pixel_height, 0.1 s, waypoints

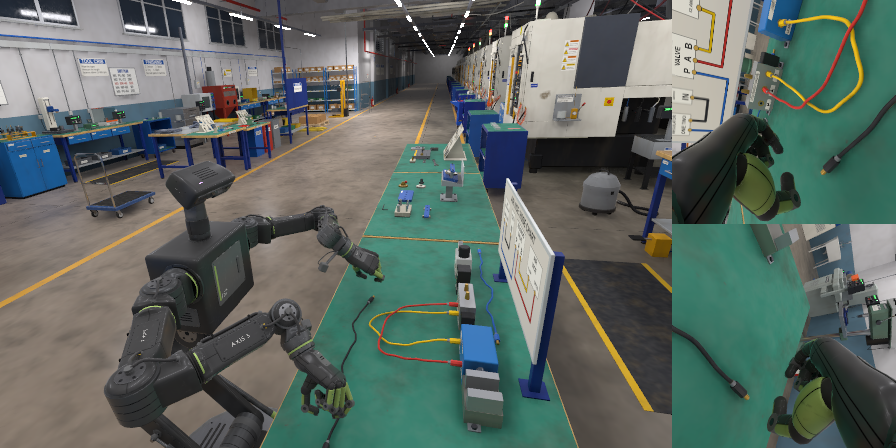R -55 653 591, -13 87 -48, 97 0 -25, 14, tips 17 26 107, 17 68 107, 6 44 74, -10 41 66, -21 39 59. L 90 653 1155, 26 86 43, -85 0 52, 14, tips 17 -26 106, 17 -68 108, 6 -44 74, -10 -40 66, -21 -39 60. Base. Camera 743, -2 36 93, 100 5 0

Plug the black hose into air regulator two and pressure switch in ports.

R325417091500499500499t500499500i500500500m500500500r500500500l501500499 L371279088500500501501t500500501i500499500m500500501r500500500l500500500 B495496500
